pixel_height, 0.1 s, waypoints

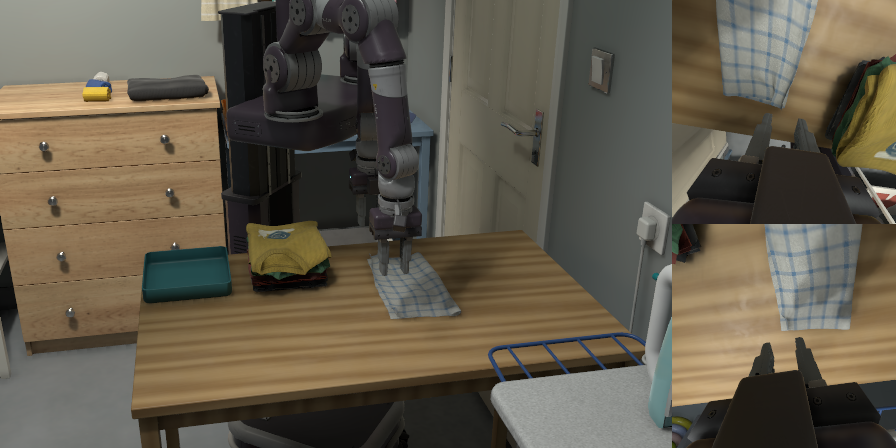R 111 681 1420, -1 100 1, 98 1 19, 33. L 75 682 1674, 0 100 0, -98 0 -20, 34. Base. Camera 792, 0 38 92, 100 1 0

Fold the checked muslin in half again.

R394265112500513500501 L378218114500515500500 B500500500
